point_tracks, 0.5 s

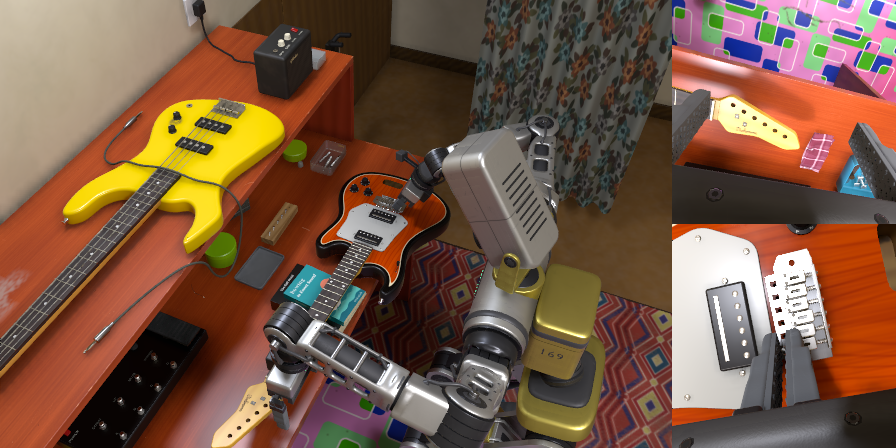R 172 -55 1807, -42 48 77, 44 -63 64, 5. L -67 301 1156, 3 68 73, -39 68 -62, 110. Base. Camera 1368, -3 -68 -73
0: (419.8, 180.1, 1.715)
1: (395.3, 206.0, 1.799)
2: (398.8, 200.4, 1.815)
10: (292.0, 356.6, 1.068)
11: (280.8, 424.6, 1.115)
12: (312.3, 362.9, 1.196)
base: (0.000, 0.000, 0.000)

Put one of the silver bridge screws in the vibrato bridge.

0: (420.0, 180.2, 1.716)
1: (394.5, 207.7, 1.795)
2: (400.1, 198.9, 1.821)
10: (291.9, 356.5, 1.068)
11: (280.8, 424.5, 1.116)
12: (312.3, 362.8, 1.196)
